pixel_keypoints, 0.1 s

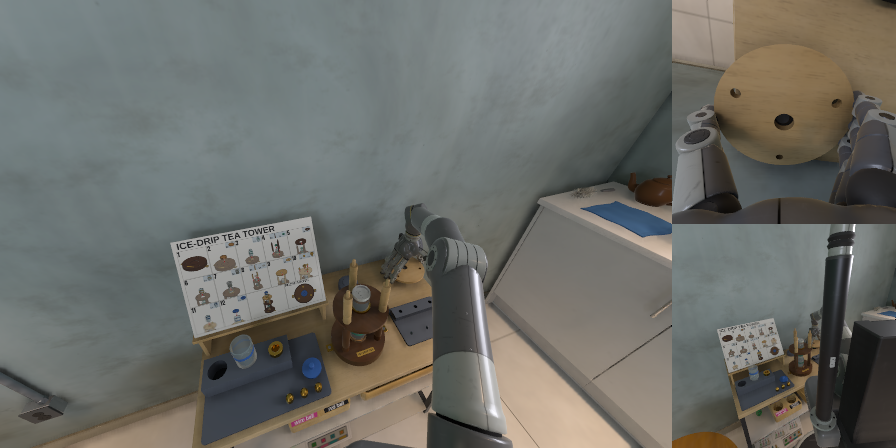R 303 196 1051, -1 82 58, -90 25 -37, 152, tips 0 -98 173, 30 91 177, 0 96 175, -30 92 177. Base. Camera 810, 0 -81 -58

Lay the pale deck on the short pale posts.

R573526484t500517507i500493503m500489505r500492503 B500500500
